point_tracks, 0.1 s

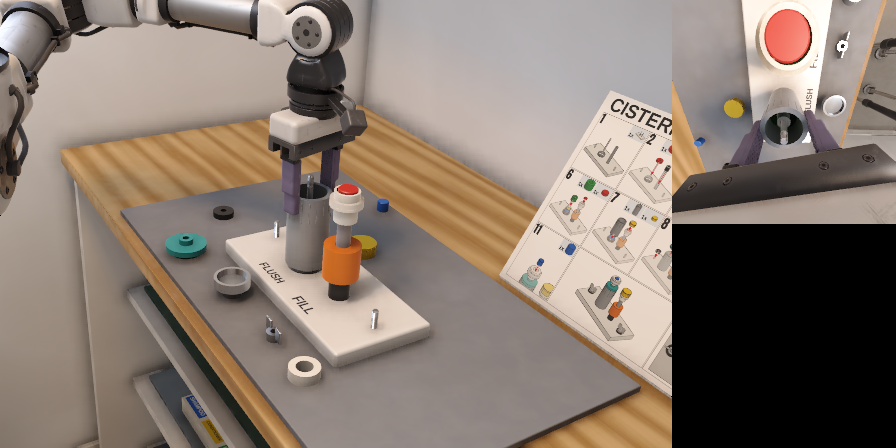R -34 -35 1042, -7 88 46, -68 30 -67, 56. Base. Camera 595, 7 -88 -47
0: (313.7, 108.8, 0.986)
1: (328.6, 188.2, 1.067)
2: (287.8, 204.2, 1.016)
base: (0.000, 0.000, 0.000)

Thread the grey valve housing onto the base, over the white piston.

0: (313.9, 110.1, 0.988)
1: (330.4, 191.7, 1.062)
2: (286.4, 202.7, 1.025)
